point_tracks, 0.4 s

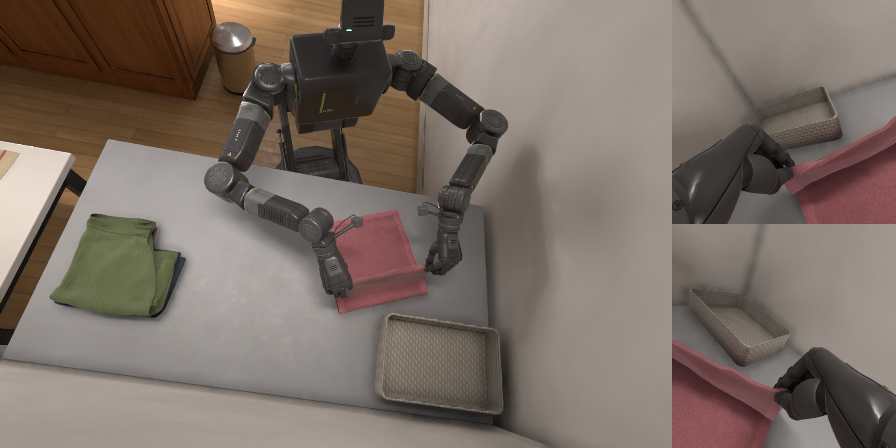R 31 177 927, 18 50 85, 30 79 -53, 0, tips 15 41 124, 22 52 126, 2 49 124, -13 47 122, -27 49 109. L 279 131 977, -30 60 74, -25 -80 54, 0, tips 15 -41 124, 22 -51 126, 3 -51 126, -12 -47 122, -28 -49 109. Base. Camera 1039, 12 -37 -92
0: (338.6, 269.0, 0.825)
1: (344.6, 281.8, 0.932)
2: (346.9, 288.1, 0.922)
3: (0.015, 0.041, 0.124)
4: (0.022, 0.052, 0.126)
5: (0.002, 0.049, 0.124)
6: (-0.013, 0.047, 0.122)
7: (-0.027, 0.049, 0.109)
10: (450.5, 244.8, 0.888)
11: (426.5, 263.7, 0.982)
12: (429.2, 269.6, 0.971)
13: (0.015, -0.041, 0.124)
14: (0.022, -0.051, 0.126)
15: (0.003, -0.051, 0.126)
16: (-0.012, -0.047, 0.122)
17: (-0.028, -0.049, 0.109)
base: (0.000, 0.000, 0.000)

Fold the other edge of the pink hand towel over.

0: (338.6, 269.0, 0.825)
1: (344.6, 281.8, 0.932)
2: (346.8, 288.0, 0.921)
3: (0.021, 0.078, 0.102)
4: (0.018, 0.026, 0.113)
5: (0.005, 0.040, 0.119)
7: (-0.028, 0.049, 0.109)
10: (450.5, 244.8, 0.888)
11: (426.5, 263.7, 0.982)
12: (429.2, 269.6, 0.972)
13: (0.021, -0.080, 0.101)
14: (0.018, -0.026, 0.113)
15: (0.005, -0.040, 0.120)
